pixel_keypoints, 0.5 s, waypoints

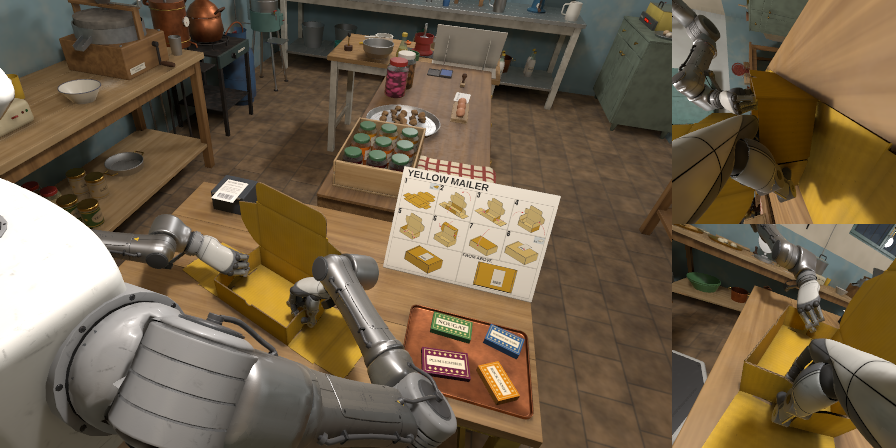R -86 239 1054, -18 86 48, -79 -42 45, 0, tips 18 43 122, 20 56 123, 7 48 67, -11 47 60. L -256 116 1187, 45 16 88, -77 -44 47, 0, tips 18 -43 122, 20 -57 123, 7 -48 67, -11 -46 60. Base. Camera 885, 5 -78 -63

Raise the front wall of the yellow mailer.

R472588502468648502462642502t503526487i505478485m500500501r500499500 L375568505406558502411563502t503475487i505523483m500500500r500501500 B500500500
